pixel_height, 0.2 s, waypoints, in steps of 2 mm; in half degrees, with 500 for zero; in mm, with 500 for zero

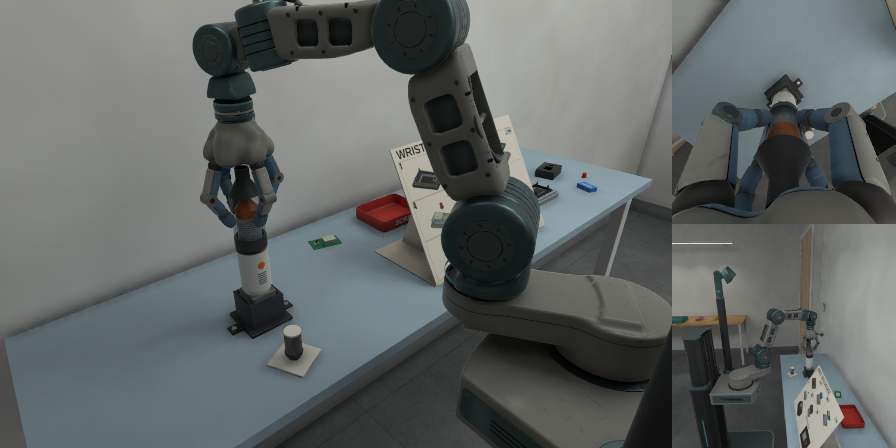R -160 333 694, 0 100 0, 70 0 -72, 49, tips 0 -34 157, 34 0 157, 0 34 157, -34 0 157. Camera 1322, -1 46 89, 100 3 0

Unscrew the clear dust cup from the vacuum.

R246210495500505500504t500497500i503500500m500503500r497500500
